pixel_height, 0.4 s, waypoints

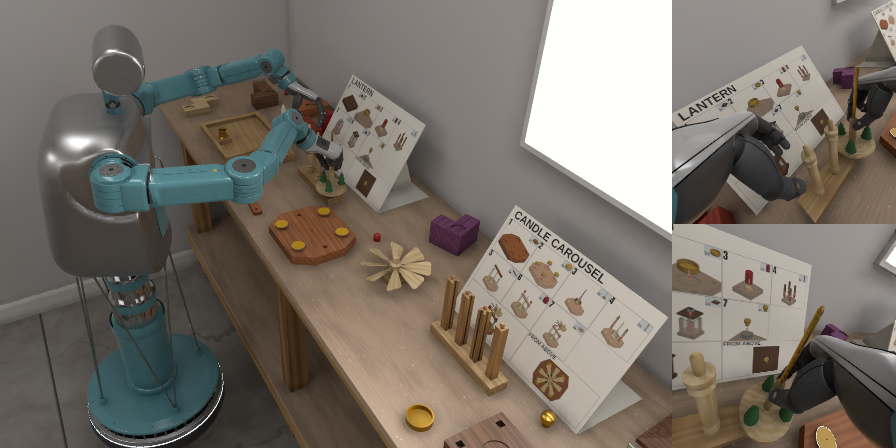R -12 961 1610, 8 93 36, 98 0 -21, 3, tips 15 34 124, 15 60 126, 6 43 69. L -84 900 1772, 5 93 -37, -99 0 -13, 47, tips 15 -15 125, 21 -78 125, 4 -77 126. Base. Camera 1084, 0 59 81, 100 0 0

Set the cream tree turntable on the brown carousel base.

R330157158500500500497t500506499i500495499m500500498 L308123183500500500501t500500500i500500500
